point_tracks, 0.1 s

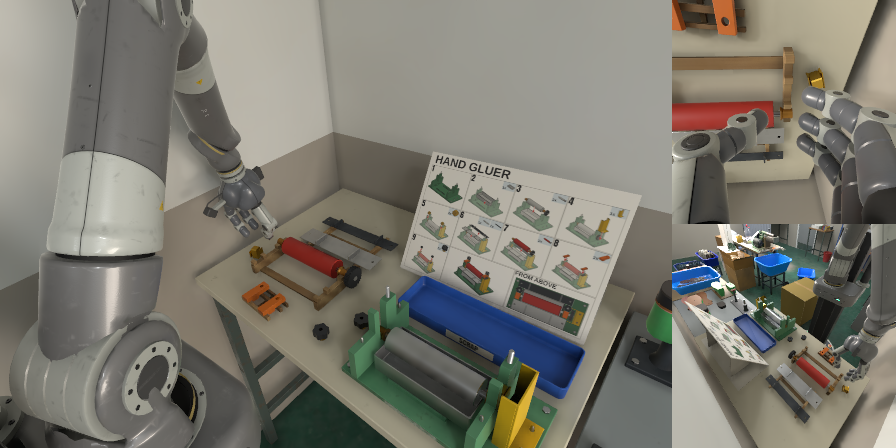R -194 8 999, 19 67 71, -73 -38 56, 33, tips 0 -30 176, 30 27 178, 0 27 177, -30 27 178. Base. Camera 1518, -10 -83 -55
0: (241.6, 191.8, 0.914)
1: (265.3, 230.3, 0.985)
2: (252.3, 222.1, 1.014)
3: (0.000, -0.030, 0.176)
4: (0.030, 0.027, 0.178)
5: (0.000, 0.027, 0.177)
6: (-0.030, 0.027, 0.178)
base: (0.000, 0.000, 0.000)

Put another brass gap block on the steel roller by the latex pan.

0: (233.1, 195.5, 0.948)
1: (257.9, 230.9, 1.023)
2: (242.2, 225.8, 1.047)
5: (0.000, 0.027, 0.178)
base: (0.000, 0.000, -0.001)
